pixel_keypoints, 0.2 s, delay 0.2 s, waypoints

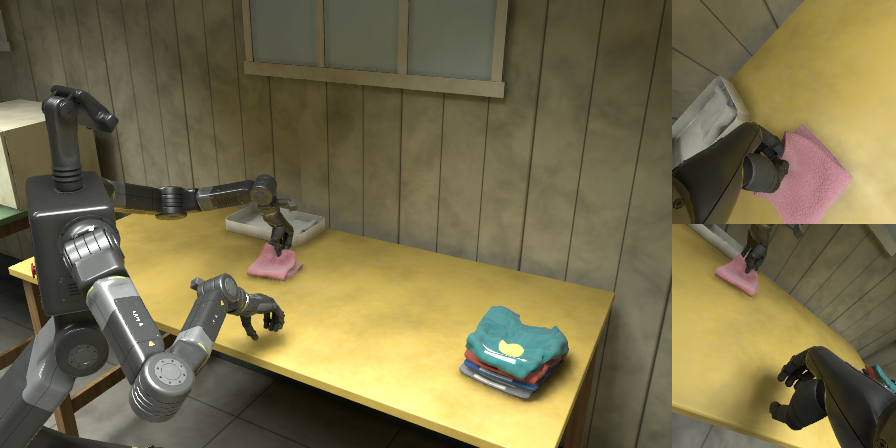R -185 263 1577, 12 85 51, 61 -47 64, 30, tips 15 24 125, 21 69 126, 4 69 125, -12 70 121, -27 72 109. L -178 94 1964, -19 98 11, -57 -1 -82, 0, tips 14 -52 119, 21 -58 126, 3 -58 125, -12 -52 121, -27 -54 109. Base. Camera 905, -2 -92 -39

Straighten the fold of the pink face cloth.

R416599500419663502431649499t500501499i500500500m500500500r500500500l500499500 L451488505441545503445544503t507477485i498524489m502512494r500500500l500499500 B500500500
